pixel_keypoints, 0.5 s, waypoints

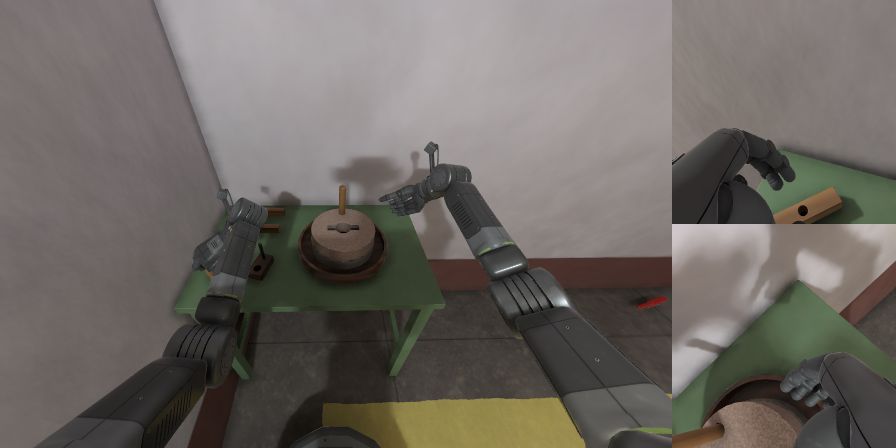R 171 -73 759, -83 22 52, 54 8 84, 76, tips 15 1 124, 21 92 126, 4 92 125, -13 92 122, -27 93 108. L -361 103 692, -30 46 83, 74 -44 51, 36, tips 15 -21 125, 24 -72 125, 6 -72 125, -10 -41 66, -21 -39 60. Base. Camera 654, 1 -75 -66

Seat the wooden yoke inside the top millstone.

R590450500546462494557469505t499501500i500500500m500500500r500500500l500501499 L373548550385564536370577542t501500500i500499500m500501500r500500499l499500500 B500500500
